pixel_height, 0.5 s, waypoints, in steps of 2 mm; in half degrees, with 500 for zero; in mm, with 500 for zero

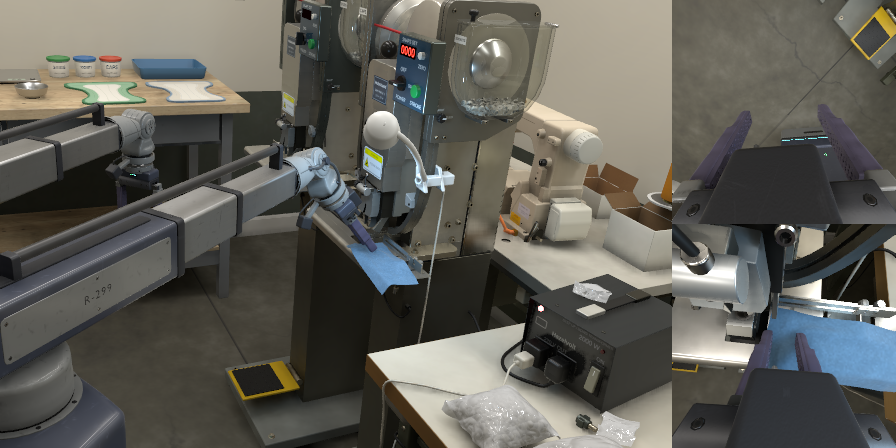R 117 611 1367, 56 78 29, 45 1 -89, 27. L -402 663 1491, 0 100 0, 94 0 -34, 80. Camera 1486, 3 39 92, 100 -8 0

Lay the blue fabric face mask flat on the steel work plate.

R368242437500491500501 L140224411
